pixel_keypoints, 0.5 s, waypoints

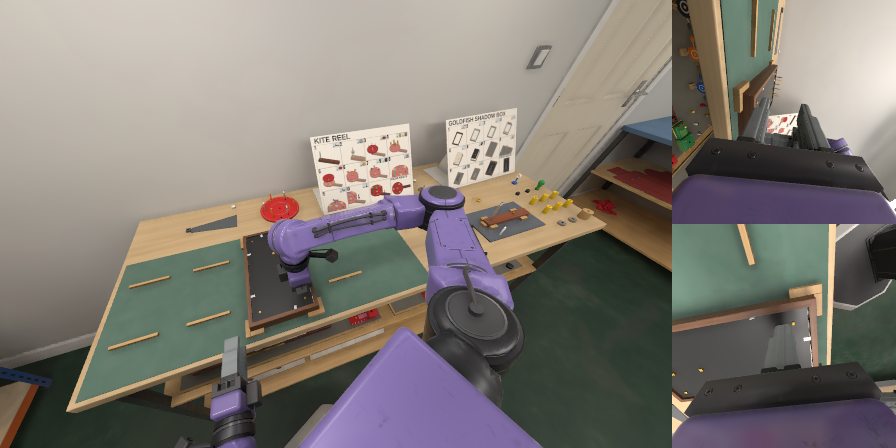R -96 178 619, 0 71 70, 33 66 -67, 0. L -217 270 484, -30 -61 73, -3 -76 -65, 40. Base. Head -43 45. Camera 623, 0 -71 -71

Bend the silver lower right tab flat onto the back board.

R467538575471572565472580566 L398787501 B500500500 E500500
